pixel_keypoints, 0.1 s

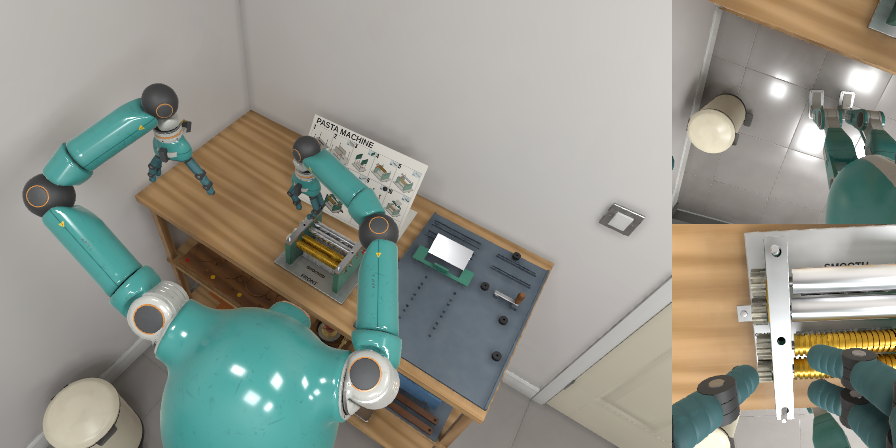R -90 -43 1379, -6 63 77, 83 46 -31, 28, tips 0 -24 145, 12 22 146, -12 21 146. L -375 -103 1136, -6 63 77, 95 27 -14, 126, tips 0 75 145, 12 -74 147, -12 -74 147. Base. Camera 1249, 6 -63 -78

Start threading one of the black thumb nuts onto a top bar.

R469432498461469499476482497t500500499i500500500m500500500 L336380500 B500500500
